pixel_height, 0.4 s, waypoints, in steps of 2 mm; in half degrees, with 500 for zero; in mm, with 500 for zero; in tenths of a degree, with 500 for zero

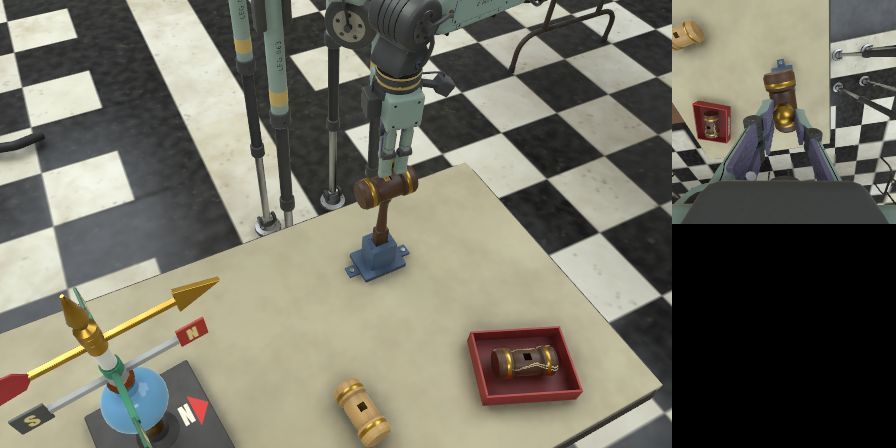R 89 629 640, 0 100 0, -27 0 96, 26. Base. Camera 1657, 1 78 62, 100 -1 0

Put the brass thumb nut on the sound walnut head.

R388162507500500500474 B499500500
